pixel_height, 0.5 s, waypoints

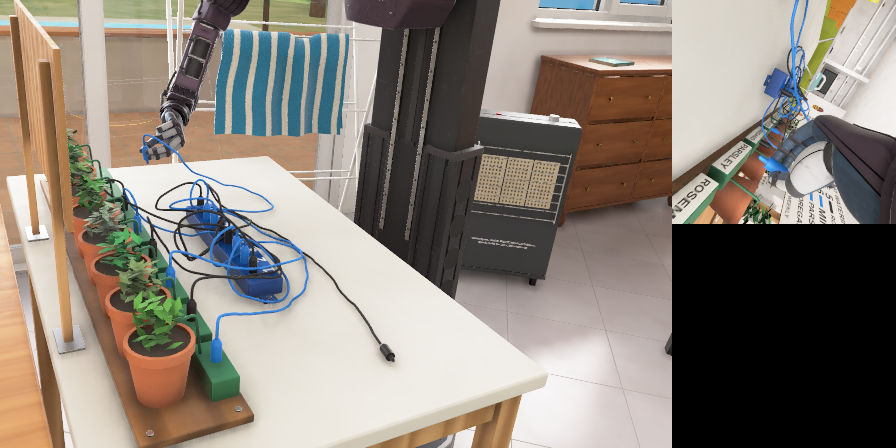R -351 438 1290, -61 31 -73, 77 3 -64, 9, tips 12 29 104, 19 50 105, 5 50 105, -8 36 47, -18 35 43. Base. Camera 536, 4 40 92, 100 -9 0

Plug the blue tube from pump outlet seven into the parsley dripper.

R120161097487509508491t501508497i500496499m500496498r500500500l500500500
